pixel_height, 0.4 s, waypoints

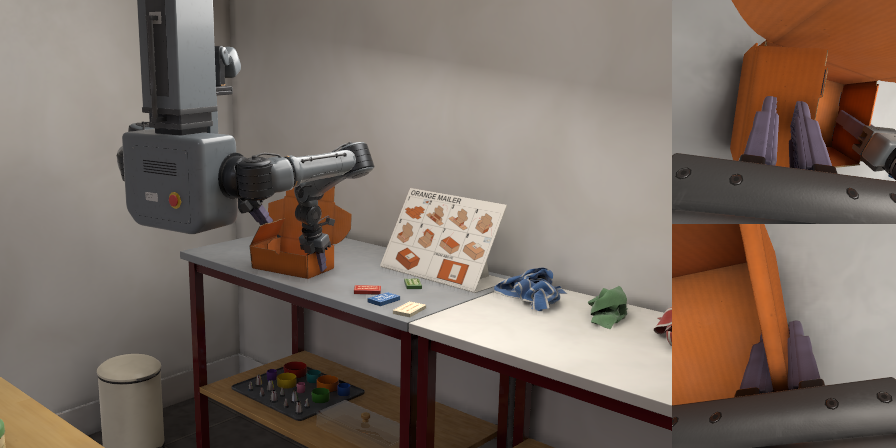R -56 763 2728, 18 95 27, 83 0 -56, 13. L -250 637 2862, 56 82 14, 75 -43 -50, 16. Base. Camera 790, 0 22 98, 100 0 0

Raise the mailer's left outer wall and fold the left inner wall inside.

R319268018501500500487 L267222149502500504540 B500500500
